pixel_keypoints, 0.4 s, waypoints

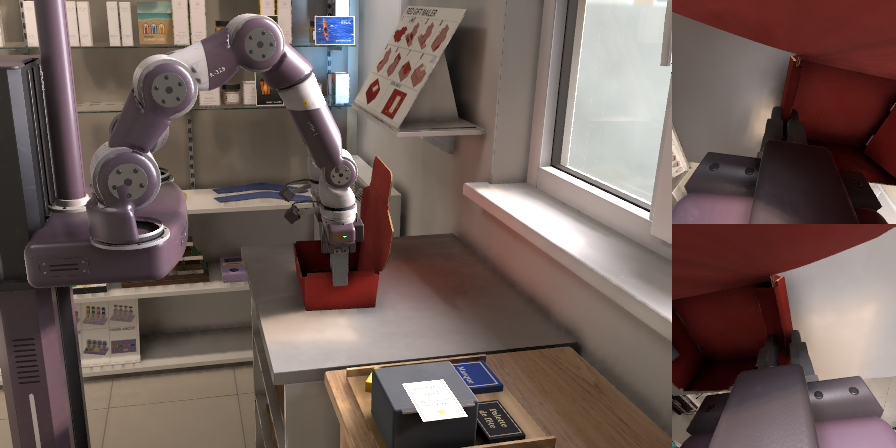R 6 102 1381, 1 91 41, 14 40 -90, 19. L -19 49 1570, 3 95 32, 15 31 -94, 9. Base. Camera 598, 1 -95 -31

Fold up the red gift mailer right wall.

R501492507502574496505583500 L489457502491537503490532499 B500500500
